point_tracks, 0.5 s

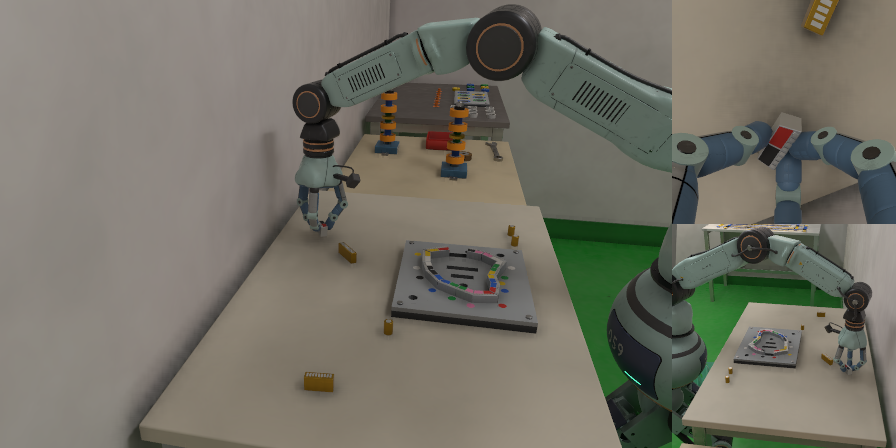R -34 1 1123, 0 92 40, -95 12 -28, 11, tips 0 -18 146, 7 8 143, -8 8 142. Base. Camera 484, 0 -92 -40
0: (317.8, 167.4, 1.076)
1: (325.7, 222.4, 1.128)
2: (311.4, 224.3, 1.119)
3: (0.000, -0.018, 0.146)
4: (0.007, 0.008, 0.143)
5: (-0.008, 0.008, 0.142)
base: (0.000, 0.000, 0.000)

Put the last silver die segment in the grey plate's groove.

0: (343.5, 152.1, 1.041)
1: (349.3, 210.6, 1.088)
2: (339.0, 210.4, 1.090)
3: (0.000, -0.006, 0.140)
4: (0.001, 0.001, 0.138)
5: (-0.002, 0.001, 0.138)
